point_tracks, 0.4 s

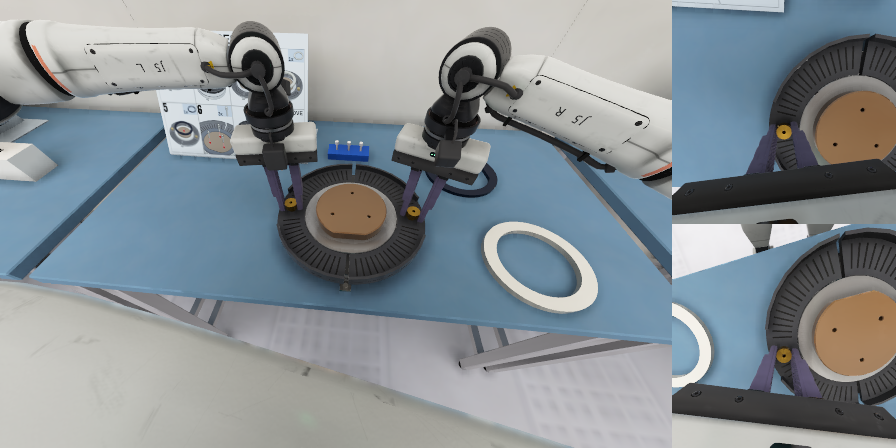R 161 -26 464, 0 61 79, -88 -38 30, 26. L -96 -45 479, 0 61 79, 100 -7 5, 26. Camera 412, 0 -61 -79
0: (432.3, 163.0, 0.369)
1: (423.6, 214.7, 0.458)
2: (401.9, 206.6, 0.471)
10: (278.7, 154.0, 0.384)
11: (300.7, 201.3, 0.480)
12: (279.3, 202.6, 0.478)

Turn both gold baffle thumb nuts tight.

0: (432.1, 163.3, 0.369)
1: (414.2, 214.6, 0.458)
2: (410.3, 207.4, 0.470)
10: (279.0, 154.0, 0.384)
11: (293.2, 204.4, 0.475)
12: (287.0, 199.6, 0.484)
